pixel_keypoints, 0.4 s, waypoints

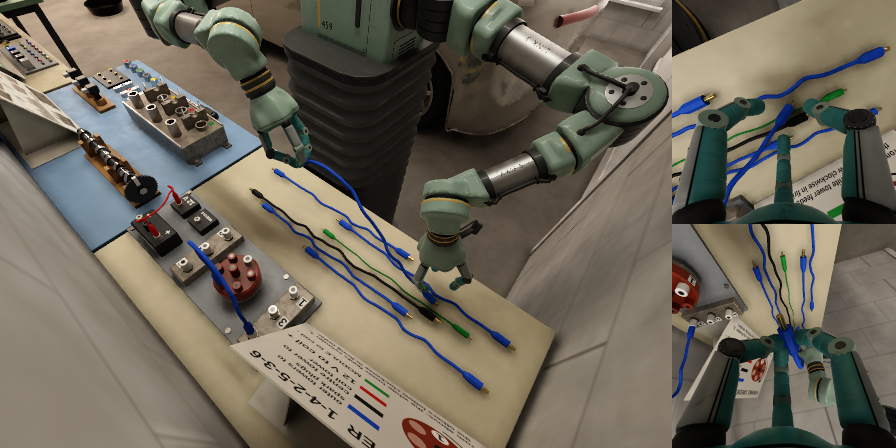R -76 -131 657, 39 74 55, 92 -34 -20, 8, tips 0 -9 143, 16 11 146, -7 0 142. L 230 124 709, 17 68 71, 83 28 -47, 51, tips 0 34 147, 29 -17 147, -29 -17 147. Base. Camera 1535, 2 -60 -80

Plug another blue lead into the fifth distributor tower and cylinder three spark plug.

R433323491459407489468400491t500513492i472481480m520494486 L602534503613592505585576501t500500500i500500500m500500500 B500500500
